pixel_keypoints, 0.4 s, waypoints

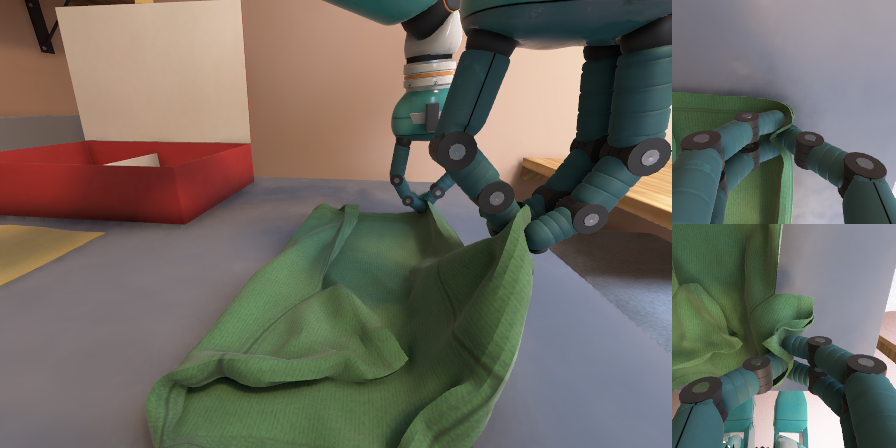R 103 -3 168, 0 93 37, 100 3 -8, 0, tips 0 -4 141, 12 7 144, -12 7 145. L 128 -34 425, 10 91 41, 99 -3 -16, 0, tips 0 4 142, 12 -8 145, -12 -7 145. Base. Head 8 22. Camera 965, 0 -93 -37

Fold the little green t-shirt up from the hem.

R676102478610477468644474497t500512493i500488494m500487494 L578332504587461503574463504t500485492i500513494m500513494 B500500500
